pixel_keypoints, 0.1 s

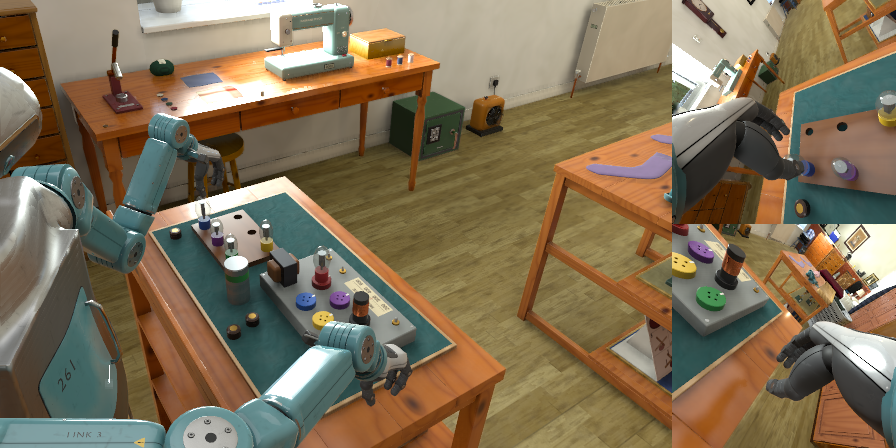R 80 297 1014, -3 83 56, 76 -35 55, 32, tips 15 23 125, 21 70 126, 4 70 126. L -320 -95 1459, -2 83 56, -40 50 -77, 46, tips 15 -16 124, 21 -77 125, 4 -78 125. Base. Camera 915, 3 -83 -56

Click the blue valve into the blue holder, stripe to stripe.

R549677500532761498555737501t500500500i500501500m500499500 L361381517361452518371436515t500501500i500499500m500499500
